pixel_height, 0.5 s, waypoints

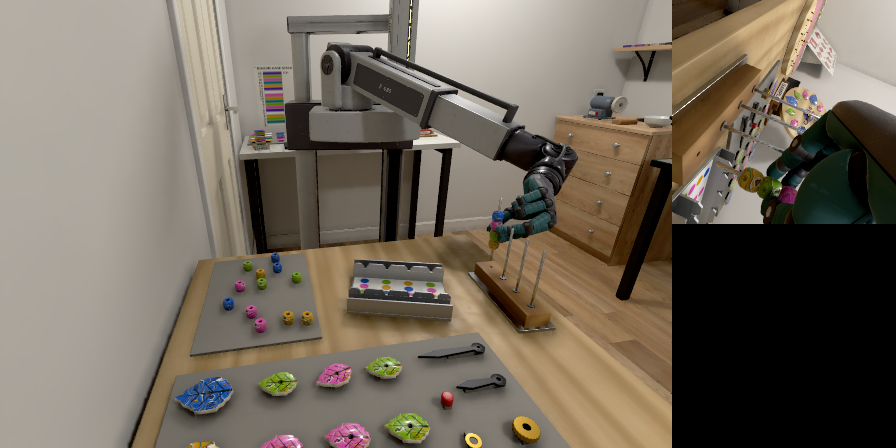R 286 268 572, -92 34 -18, 18 -3 -98, 12, tips 15 34 121, 23 62 123, 6 61 122, -8 28 65, -17 31 57. Camera 372, -1 40 92, 100 2 0

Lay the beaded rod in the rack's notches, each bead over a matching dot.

R479225113485520468488t501509497i499495499m500496498r500500499l501500501
